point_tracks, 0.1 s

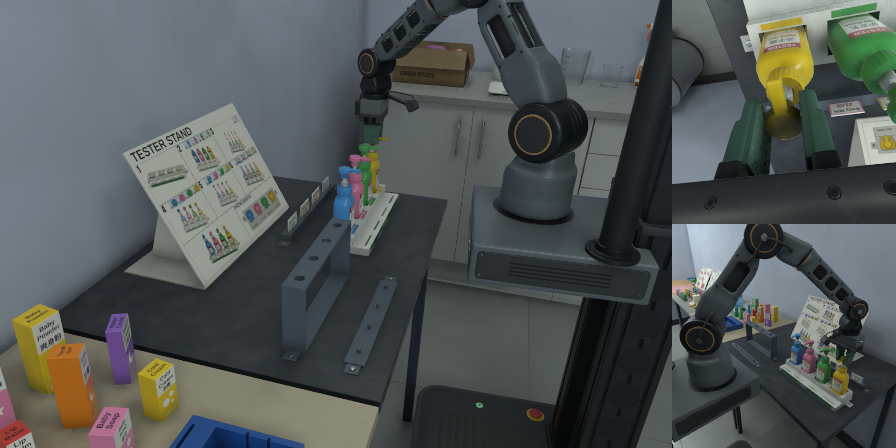R 96 -224 1446, -2 90 44, -28 41 -87, 25. Base. Camera 609, 2 -90 -44
0: (374.4, 89.2, 1.394)
1: (374.1, 133.6, 1.465)
2: (370.1, 138.5, 1.426)
base: (0.000, 0.000, 0.000)

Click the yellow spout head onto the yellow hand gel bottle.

0: (374.9, 88.4, 1.393)
1: (374.9, 132.0, 1.472)
2: (369.4, 138.7, 1.418)
